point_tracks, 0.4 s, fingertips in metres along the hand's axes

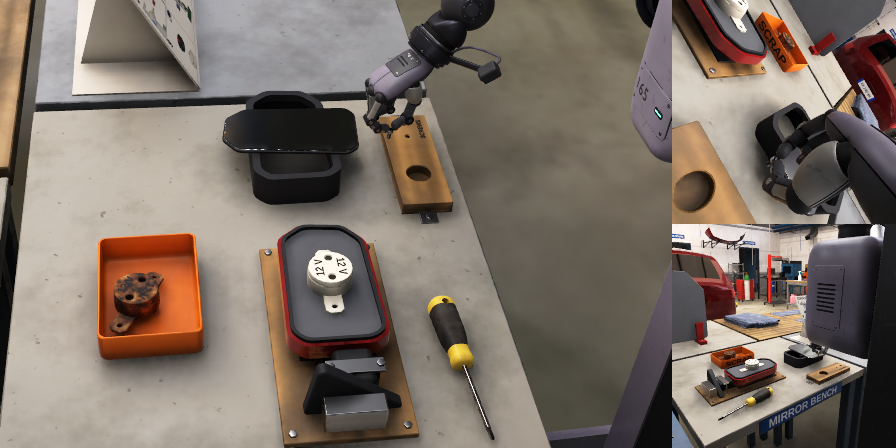R 70 -127 1478, -11 75 65, -91 20 -38, 0, tips 15 29 90, 16 45 92, 6 38 53, -8 35 47. Base. Camera 969, 6 -74 -67
0: (398.9, 54.7, 1.400)
1: (392.7, 128.4, 1.482)
2: (379.7, 130.9, 1.475)
3 thumb: (0.015, 0.029, 0.090)
4 index: (0.016, 0.045, 0.092)
5 middle: (0.006, 0.038, 0.053)
6 ring: (-0.008, 0.035, 0.047)
base: (0.000, 0.000, 0.000)

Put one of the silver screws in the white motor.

0: (371.4, 107.2, 1.289)
1: (366.4, 184.2, 1.371)
2: (352.3, 187.6, 1.362)
3 thumb: (0.016, 0.035, 0.087)
4 index: (0.017, 0.040, 0.089)
5 middle: (0.006, 0.037, 0.054)
6 ring: (-0.008, 0.035, 0.048)
